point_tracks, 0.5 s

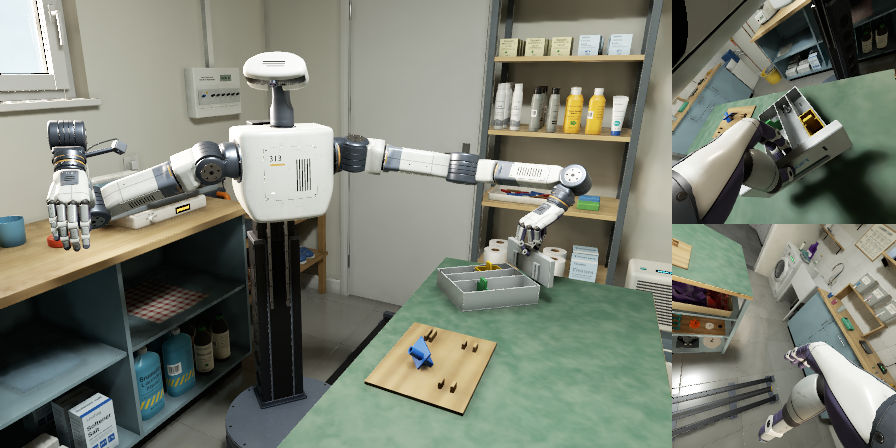R -530 23 1044, 0 96 30, 37 27 -89, 96, tips 15 -12 123, 21 106 124, 4 106 125, -13 107 122, -28 104 102. L 540 72 1374, 1 96 29, 98 -7 20, 12, tips 15 -34 124, 24 -61 125, 6 -60 126, -11 -43 55, -22 -42 51. Base. Camera 600, 0 -96 -30
0: (75.0, 178.2, 1.008)
1: (86.2, 226.3, 1.095)
2: (81.5, 242.5, 0.992)
3: (0.015, -0.012, 0.123)
4: (0.021, 0.106, 0.124)
5: (0.004, 0.106, 0.125)
6: (-0.013, 0.107, 0.122)
7: (-0.028, 0.104, 0.102)
10: (533.8, 207.4, 1.338)
11: (534.3, 248.5, 1.377)
12: (524.1, 249.5, 1.371)
13: (0.015, -0.034, 0.124)
14: (0.024, -0.061, 0.125)
15: (0.006, -0.060, 0.126)
16: (-0.011, -0.043, 0.055)
17: (-0.022, -0.042, 0.051)
base: (0.000, 0.000, 0.000)

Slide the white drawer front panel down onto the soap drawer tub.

0: (74.9, 178.2, 1.008)
1: (86.1, 226.3, 1.095)
2: (81.4, 242.5, 0.992)
10: (535.7, 208.4, 1.342)
11: (532.7, 249.9, 1.377)
12: (526.2, 250.2, 1.373)
13: (0.016, -0.045, 0.121)
14: (0.023, -0.056, 0.124)
15: (0.006, -0.054, 0.123)
16: (-0.010, -0.043, 0.056)
17: (-0.022, -0.041, 0.052)
